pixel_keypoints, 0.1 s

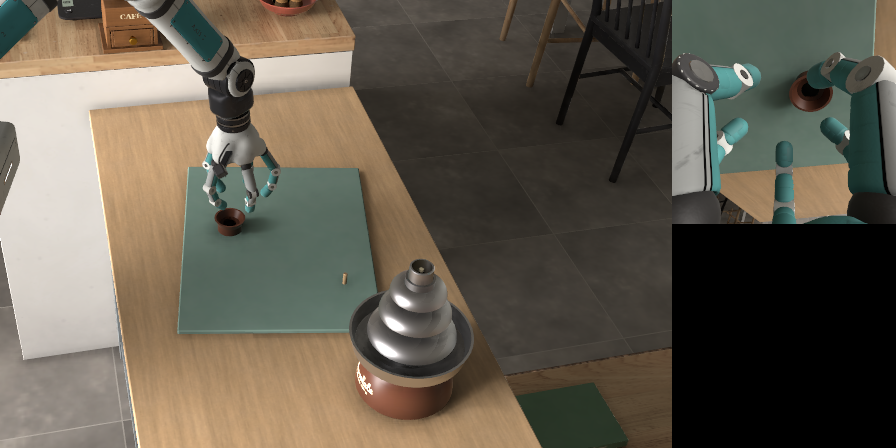R -175 -59 1844, 2 78 63, -42 -56 71, 71, tips 0 -44 147, 41 -14 146, 26 35 147, -25 35 146, -41 -13 147. Base. Camera 2039, 6 -77 -63

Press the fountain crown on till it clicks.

R392378521402475523385436518t500500500i500501500m500500500r500500500l500500500
